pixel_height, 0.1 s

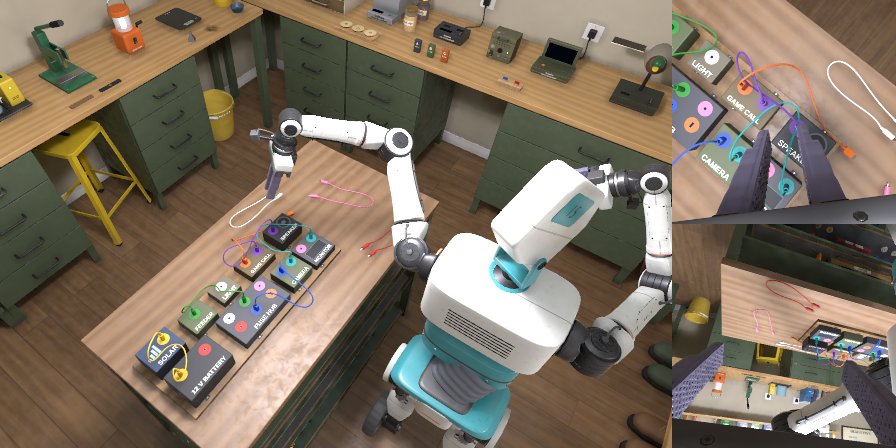R 594 944 879, -72 61 33, -41 0 -91, 128. L -189 1040 982, -30 95 -7, -22 1 98, 28. Base. Camera 1325, 1 77 63, 100 -1 0

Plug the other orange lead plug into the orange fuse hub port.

R544196381500500500500 L275183267506482484500
